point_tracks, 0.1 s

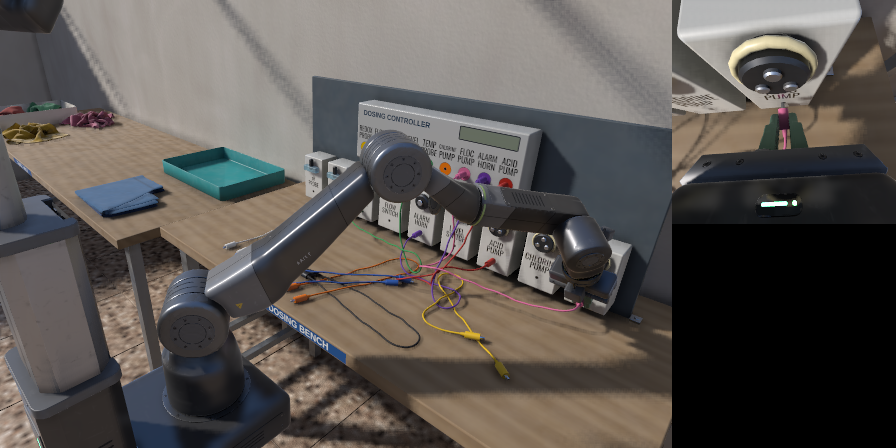R 528 162 968, 39 56 73, 71 32 -63, 13. Base. Camera 615, 1 -90 -43
0: (581.1, 271.8, 0.880)
1: (572.8, 295.4, 0.978)
2: (589.2, 302.0, 0.957)
base: (0.000, 0.000, 0.000)

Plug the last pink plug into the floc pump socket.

0: (582.8, 269.8, 0.885)
1: (577.7, 294.7, 0.979)
2: (587.5, 298.5, 0.966)
